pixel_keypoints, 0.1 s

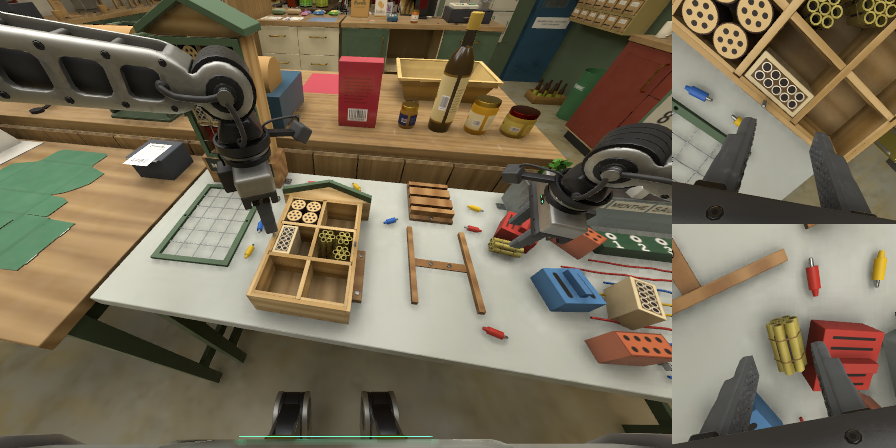R 371 16 457, 8 47 88, 32 -85 43, 44. L -122 -15 402, 0 66 75, 35 70 -62, 45. Base. Head 0 49. Camera 444, 0 -66 -75

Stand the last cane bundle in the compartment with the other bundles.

R719468539675535531674495529 L412398500 B500500500 E500500
